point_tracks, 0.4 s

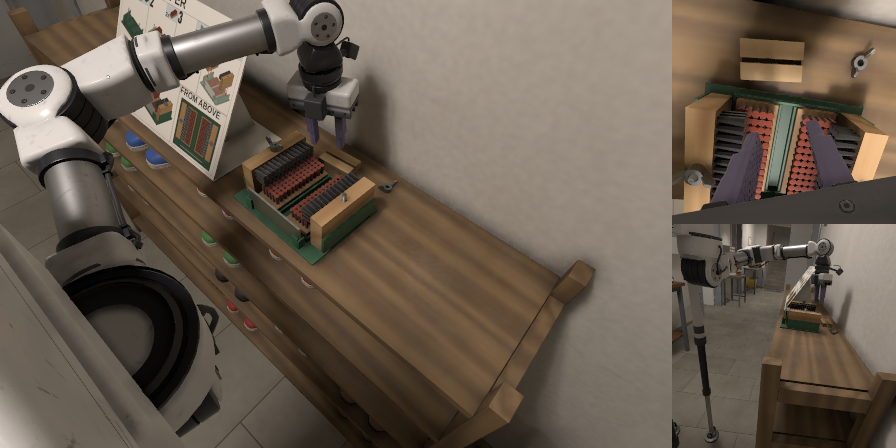R -16 -159 725, 6 60 80, 94 25 -25, 41. Base. Camera 595, 4 -62 -79
0: (321.1, 80.6, 0.629)
1: (311.7, 134.8, 0.733)
2: (341.9, 141.0, 0.718)
base: (0.000, 0.000, 0.000)

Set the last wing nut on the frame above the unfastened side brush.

0: (372.7, 109.7, 0.658)
1: (368.1, 150.7, 0.772)
2: (386.4, 168.1, 0.739)
